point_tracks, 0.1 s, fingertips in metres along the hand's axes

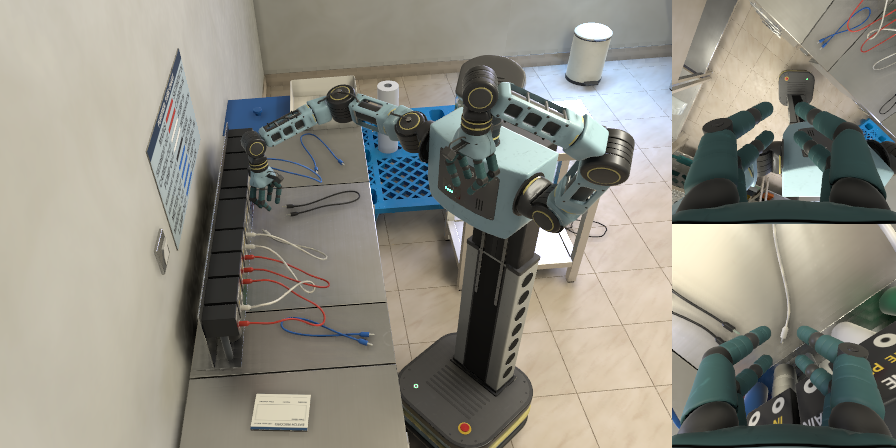R -222 -71 2045, 15 79 59, -57 56 -60, 26, tips 19 -21 131, 19 21 131, -19 21 131, -19 -21 131. L 284 -91 1318, 6 74 67, -65 -48 59, 22, tips 19 19 131, 19 -19 131, -19 -19 131, -19 19 132. Base. Camera 2325, -6 -74 -67
0: (259.7, 170.8, 1.974)
1: (272.1, 197.7, 2.059)
2: (263.1, 205.2, 2.031)
3 thumb: (0.019, -0.021, 0.131)
4 index: (0.019, 0.021, 0.131)
5 middle: (-0.019, 0.021, 0.131)
6 ring: (-0.019, -0.021, 0.131)
10: (474.0, 132.6, 1.238)
11: (461.2, 175.9, 1.330)
12: (476.5, 184.5, 1.306)
13 thumb: (0.019, 0.019, 0.131)
14 index: (0.019, -0.019, 0.131)
15 middle: (-0.019, -0.019, 0.131)
16 ring: (-0.019, 0.019, 0.132)
base: (0.000, 0.000, 0.000)

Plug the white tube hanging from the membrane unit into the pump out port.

0: (261.8, 181.0, 2.007)
1: (274.6, 208.4, 2.086)
2: (264.0, 214.9, 2.063)
4 index: (0.019, 0.022, 0.132)
10: (474.1, 132.6, 1.238)
11: (461.2, 175.8, 1.330)
12: (476.6, 184.5, 1.305)
13 thumb: (0.019, 0.019, 0.132)
